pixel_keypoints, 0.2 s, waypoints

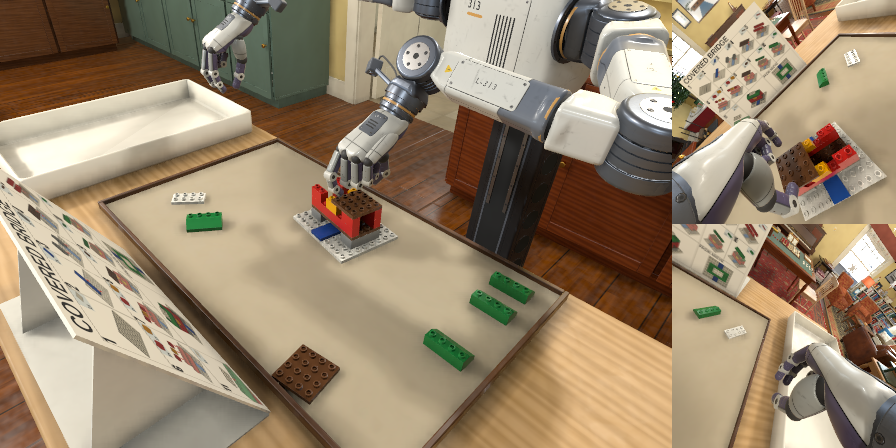R -232 -302 981, -3 80 59, -86 28 -42, 17, tips 15 30 124, 24 63 125, 7 63 125, -10 40 66, -21 39 60. L 36 -61 778, -3 80 59, 83 -31 46, 38, tips 15 -10 114, 15 -83 115, 7 -44 74, -10 -40 66, -21 -39 60. Base. Camera 519, 3 -81 -59

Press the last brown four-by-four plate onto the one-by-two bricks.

R385208474400295477383300475t500500500i500500500m500500500r500500499l500500500 L536354482545445486516462480t500499500i500500500m500500500l499500499 B500500479
